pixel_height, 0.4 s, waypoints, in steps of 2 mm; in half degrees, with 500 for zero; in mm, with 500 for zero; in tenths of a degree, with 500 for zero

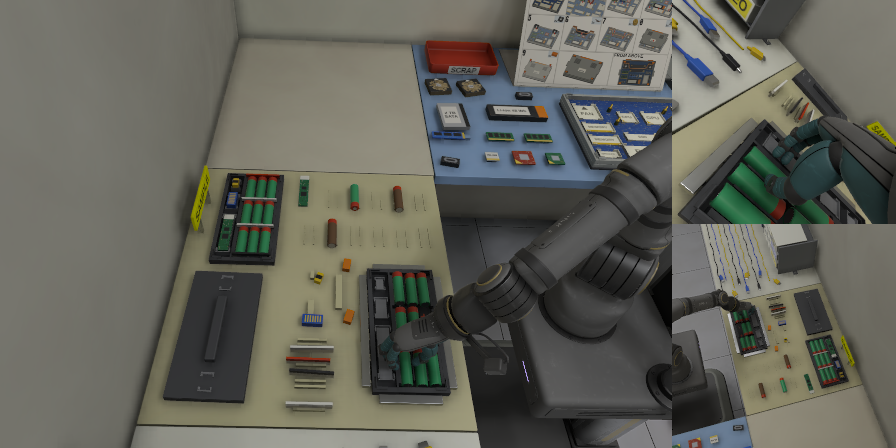R 140 728 329, 0 100 -2, -100 0 2, 21, tips 13 24 103, 20 57 105, 6 59 105. Base. Camera 1558, 3 76 64, 100 -4 0

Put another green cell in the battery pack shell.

R404335429500500500508t500493501i500501500m500499500 B500500500
